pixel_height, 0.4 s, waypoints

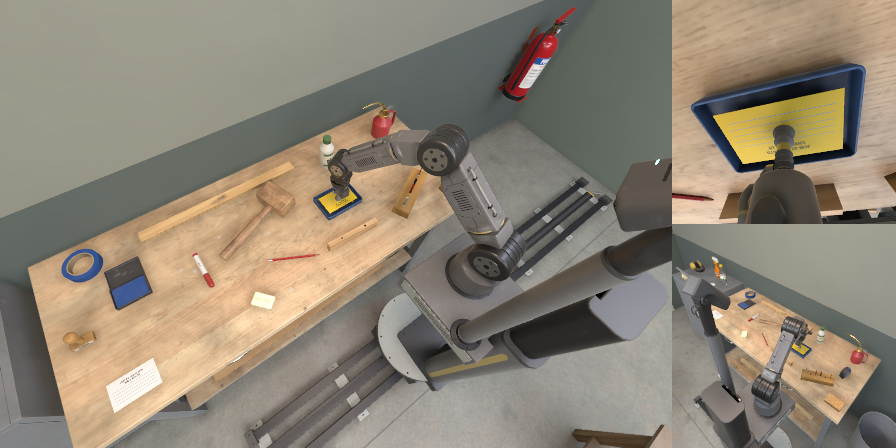R 64 972 675, 0 100 0, 81 0 58, 0. Base. Camera 992, 5 86 50, 100 -6 0

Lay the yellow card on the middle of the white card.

R338186091500500500500
